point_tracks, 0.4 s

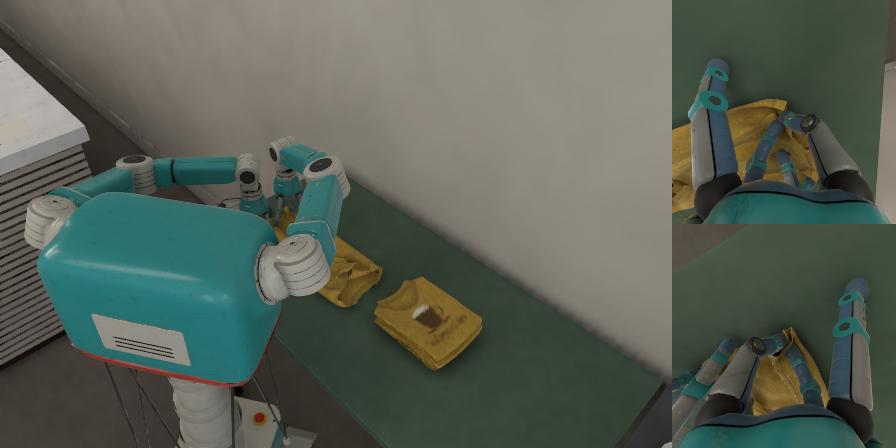R -144 -49 1726, 1 74 67, 90 29 -33, 0, tips 0 -5 124, 81 0 120, 0 8 123, -81 0 120. L -234 12 1661, 2 74 67, -90 -28 33, 0, tips 0 3 123, 75 0 122, 0 -9 121, -75 0 121. Base. Camera 1929, -1 -74 -67
0: (285.4, 175.9, 1.645)
1: (285.3, 206.1, 1.729)
2: (291.0, 207.9, 1.723)
3: (0.000, -0.005, 0.124)
4: (0.081, 0.000, 0.120)
5: (0.000, 0.008, 0.123)
6: (-0.081, 0.000, 0.120)
10: (251.2, 195.5, 1.581)
11: (253.2, 226.1, 1.664)
12: (259.0, 228.0, 1.657)
13: (0.000, 0.003, 0.123)
14: (0.075, 0.000, 0.122)
15: (0.000, -0.009, 0.121)
16: (-0.075, 0.000, 0.121)
base: (0.000, 0.000, 0.000)

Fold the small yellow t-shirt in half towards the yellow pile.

0: (286.0, 177.1, 1.647)
1: (285.9, 207.2, 1.731)
2: (291.5, 209.0, 1.725)
3: (0.000, 0.021, 0.103)
4: (0.085, 0.000, 0.117)
5: (0.000, -0.026, 0.093)
6: (-0.086, 0.000, 0.117)
10: (251.9, 196.4, 1.582)
11: (253.7, 226.9, 1.665)
12: (259.5, 228.8, 1.658)
13: (0.000, -0.022, 0.103)
14: (0.076, 0.000, 0.122)
15: (0.000, 0.023, 0.096)
16: (-0.075, 0.000, 0.122)
